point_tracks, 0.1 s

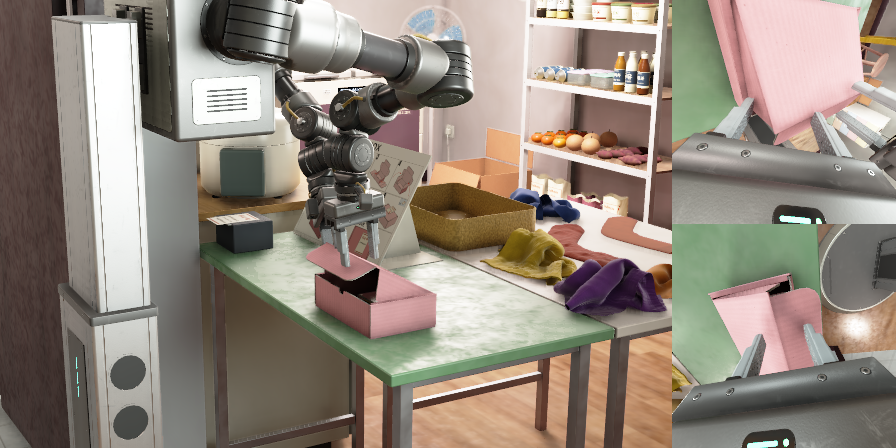R 46 63 2030, 10 95 29, -87 23 -44, 54. L -3 54 2154, 15 93 -34, 20 -37 -91, 80. Base. Camera 707, 0 -97 -24
0: (352.5, 196.4, 1.994)
1: (374.6, 250.5, 2.046)
2: (342.1, 259.7, 2.013)
10: (325.0, 196.2, 2.196)
11: (338.4, 240.6, 2.109)
12: (328.8, 257.3, 2.200)
base: (0.000, 0.000, 0.000)

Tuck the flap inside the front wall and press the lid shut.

0: (348.4, 200.4, 1.991)
1: (373.1, 252.4, 2.044)
2: (343.1, 263.3, 2.015)
10: (325.1, 196.3, 2.195)
11: (338.5, 240.8, 2.108)
12: (328.9, 257.5, 2.199)
